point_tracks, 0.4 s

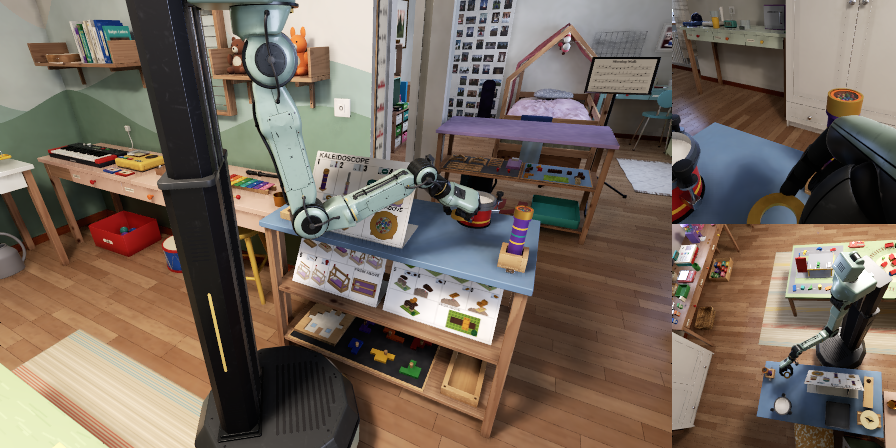R 411 -39 1196, 20 47 86, 95 10 -28, 33, tips 19 20 149, 20 90 150, 8 54 76, -14 51 67. Base. Camera 665, -2 -89 -46
0: (463.4, 191.2, 1.094)
1: (451.3, 210.5, 1.204)
2: (468.2, 212.0, 1.189)
3: (0.019, 0.020, 0.149)
4: (0.020, 0.090, 0.150)
5: (0.008, 0.054, 0.076)
6: (-0.014, 0.051, 0.067)
base: (0.000, 0.000, 0.000)

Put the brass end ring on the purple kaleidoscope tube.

0: (483.5, 181.3, 1.016)
1: (477.4, 203.7, 1.121)
2: (490.3, 205.9, 1.102)
3: (0.020, 0.037, 0.146)
4: (0.022, 0.075, 0.147)
5: (0.008, 0.053, 0.076)
6: (-0.013, 0.051, 0.068)
